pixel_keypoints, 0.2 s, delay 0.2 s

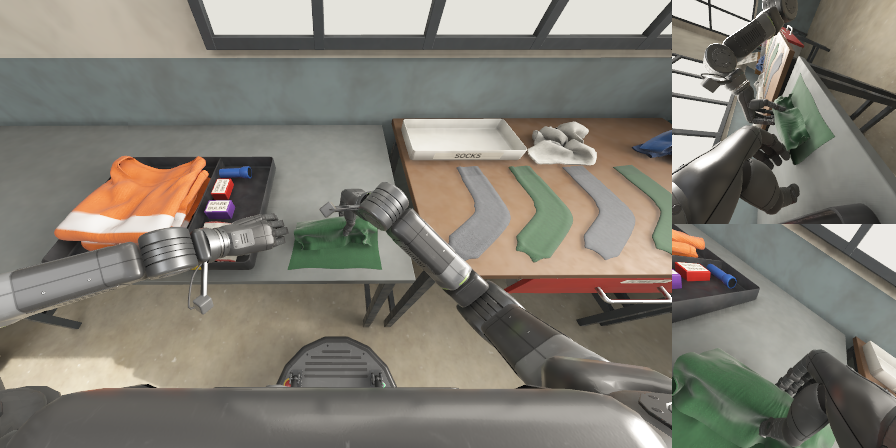R 25 -15 634, -16 54 83, -18 -84 51, 37, tips 21 4 124, 22 58 128, 3 54 128, -13 54 122, -27 49 109. L -168 38 562, 0 -1 100, -98 21 0, 35, tips 15 -22 124, 21 -72 125, 4 -72 125, -12 -72 122, -28 -74 109. Base. Head 0 52. Camera 561, 0 -58 -82

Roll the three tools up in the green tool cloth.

R518450474510500488507480474t499556485i496469486m502483490r501497498l500500500 L415528500423524500442517500t500500500i500500500r500500500l500500500 B500500500
